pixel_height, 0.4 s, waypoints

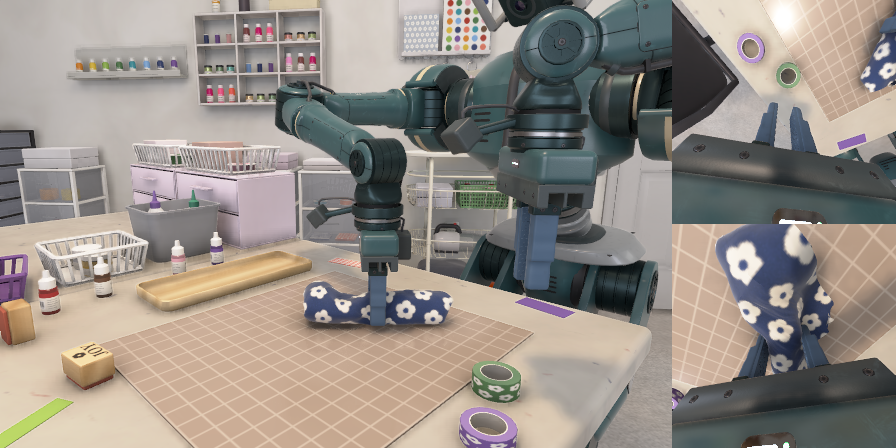R 56 252 601, 0 100 0, 3 0 100, 40. L 192 140 426, -1 100 0, 4 0 100, 18. Base. Camera 271, 0 21 98, 100 1 0

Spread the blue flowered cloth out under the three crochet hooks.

R376303027500500500491 L530271131 B500500500
